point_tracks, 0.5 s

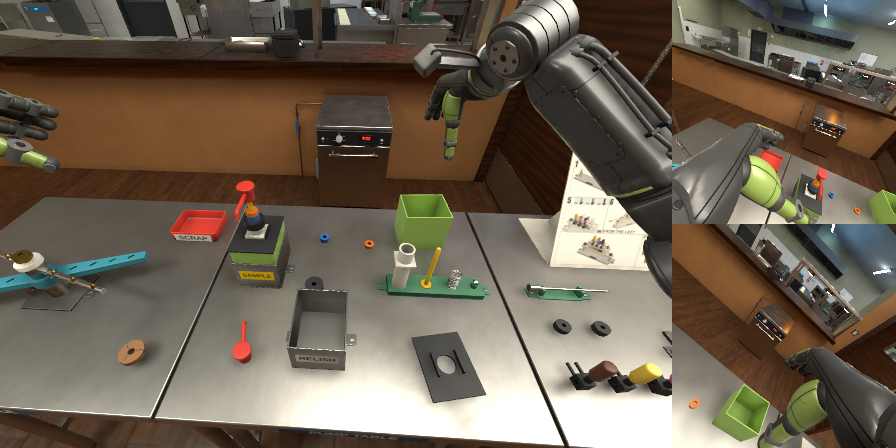R 193 -170 525, 3 59 81, -6 -81 59, 96, tips 15 -12 123, 21 106 124, 4 106 125, -13 107 122, -28 104 102. L -318 -96 306, 61 14 78, 57 61 -55, 96, tips 15 12 123, 21 -106 124, 4 -106 125, -13 -107 122, -28 -104 102. Base. Head 11 43. Camera 1435, 0 -73 -68
0: (460.4, 64.2, 0.428)
1: (448.0, 152.1, 0.491)
2: (430.8, 113.4, 0.559)
3: (0.015, -0.012, 0.123)
4: (0.021, 0.106, 0.124)
5: (0.004, 0.106, 0.125)
6: (-0.013, 0.107, 0.122)
7: (-0.028, 0.104, 0.102)
10: (-184.1, 73.0, 0.213)
11: (41.6, 160.7, 0.274)
12: (42.2, 113.7, 0.339)
13: (0.015, 0.012, 0.123)
14: (0.021, -0.106, 0.124)
15: (0.004, -0.106, 0.125)
16: (-0.013, -0.107, 0.122)
17: (-0.028, -0.104, 0.102)
base: (0.000, 0.000, 0.000)
head: (0.184, 0.746)

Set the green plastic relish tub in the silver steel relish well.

0: (466.3, 72.8, 0.431)
1: (455.3, 161.8, 0.471)
2: (437.2, 130.5, 0.555)
10: (-184.5, 73.1, 0.212)
11: (41.5, 160.7, 0.274)
12: (42.0, 113.7, 0.338)
